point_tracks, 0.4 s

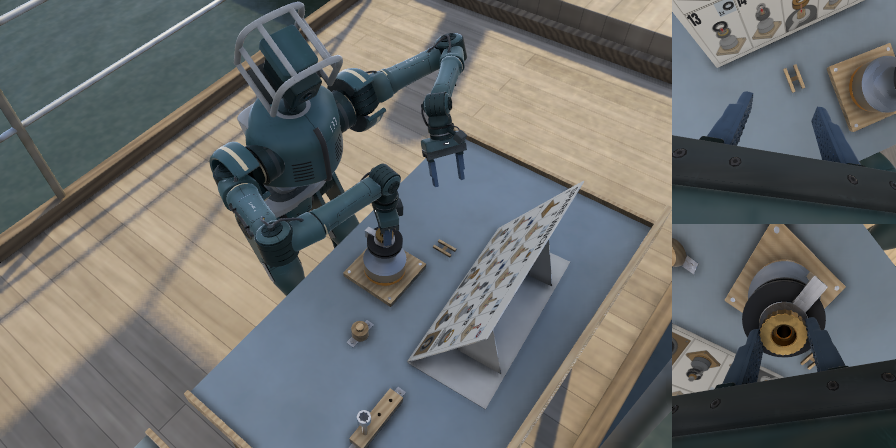R 129 25 1612, 6 62 78, -20 -76 62, 47. L 310 -125 1681, 20 90 37, -96 27 -12, 65. Base. Camera 1458, -7 -62 -78
0: (383.6, 202.8, 1.518)
1: (386.9, 242.0, 1.591)
2: (380.6, 222.7, 1.632)
10: (441.3, 135.9, 1.636)
11: (432.8, 181.5, 1.675)
12: (461.7, 173.6, 1.686)
base: (0.000, 0.000, 0.000)

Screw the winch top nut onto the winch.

0: (383.6, 204.7, 1.524)
1: (386.5, 242.4, 1.599)
2: (381.1, 225.5, 1.636)
10: (441.3, 135.8, 1.636)
11: (432.8, 181.5, 1.675)
12: (461.7, 173.5, 1.686)
